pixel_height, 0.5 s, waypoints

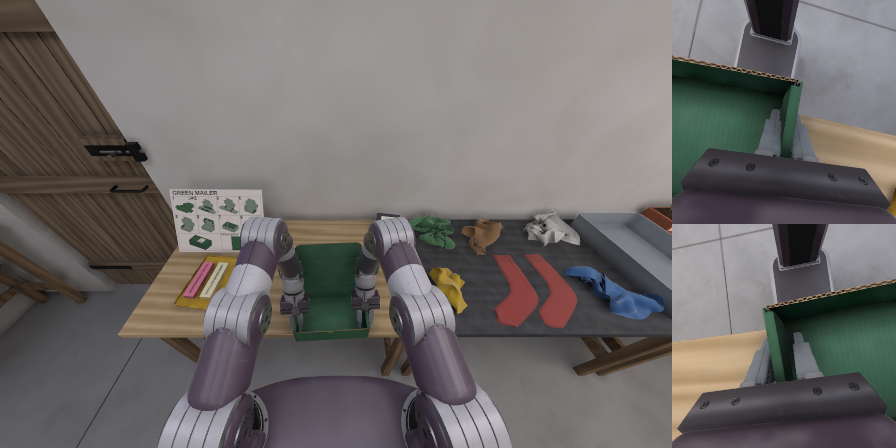R 104 816 344, 3 89 -46, -100 1 -4, 28. L -139 819 331, 3 90 -44, -100 0 -5, 14. Base. Camera 846, 0 69 73, 100 0 0

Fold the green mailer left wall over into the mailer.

R351312027498505500503 L286313023496506500516 B500500500
